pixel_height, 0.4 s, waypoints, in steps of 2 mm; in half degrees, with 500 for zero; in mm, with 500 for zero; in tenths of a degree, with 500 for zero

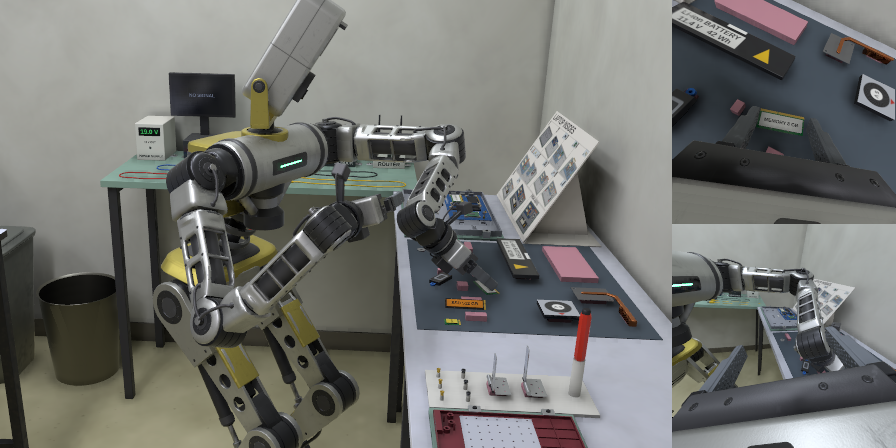R 73 406 1309, 38 8 92, 87 -36 -32, 110. L 322 586 1401, 74 65 17, 23 0 -97, 67. Base. Camera 1415, 1 32 95, 100 -2 0

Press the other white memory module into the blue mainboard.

L482280409 B500500500
